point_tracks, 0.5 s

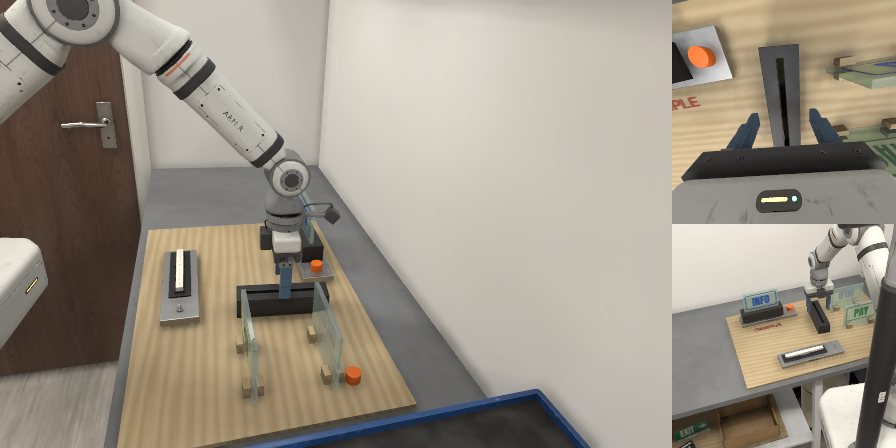R -104 110 879, -8 89 45, 21 45 -87, 72. Base. Camera 576, 8 -89 -45
0: (283.8, 224.5, 0.825)
1: (279.4, 266.4, 0.918)
2: (284.3, 292.9, 0.839)
base: (0.000, 0.000, 0.000)

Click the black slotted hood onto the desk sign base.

0: (284.0, 229.4, 0.830)
1: (279.4, 270.6, 0.923)
2: (284.4, 297.3, 0.844)
